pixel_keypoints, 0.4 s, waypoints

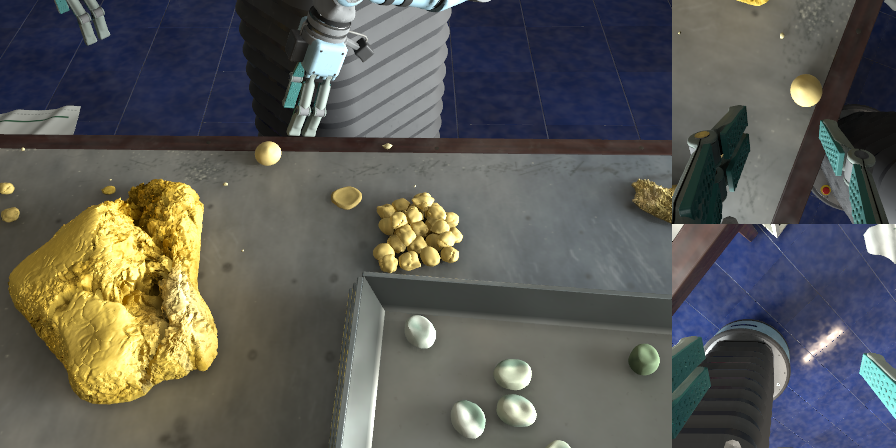R -465 -362 1259, 4 66 75, -66 -54 52, 120. L -63 -179 1103, -32 69 64, -30 -72 63, 62. Camera 1584, -4 -66 -75

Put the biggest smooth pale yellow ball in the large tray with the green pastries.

R223125500 L471250538438317533446363532
